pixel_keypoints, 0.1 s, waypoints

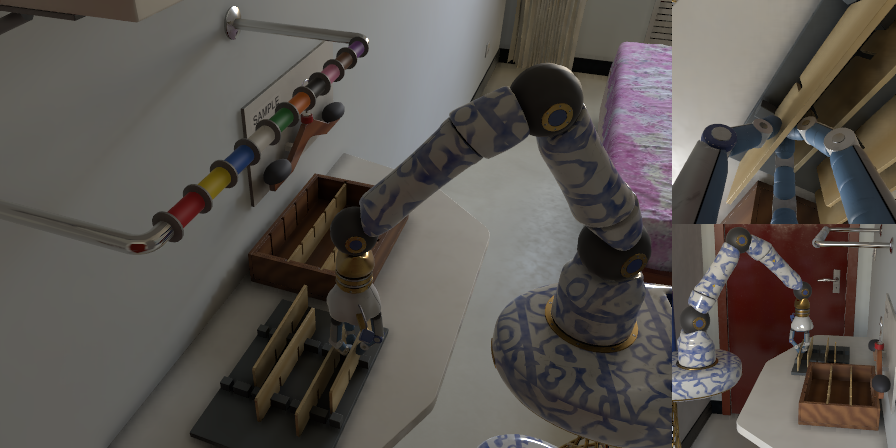R 30 214 1082, 1 81 58, -95 -18 27, 0, tips 0 -10 146, 4 4 145, -6 4 144. Base. Camera 873, -1 -81 -58

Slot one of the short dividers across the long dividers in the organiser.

R518575477531660474503649482t500527482i471481472m528482474 B500500500
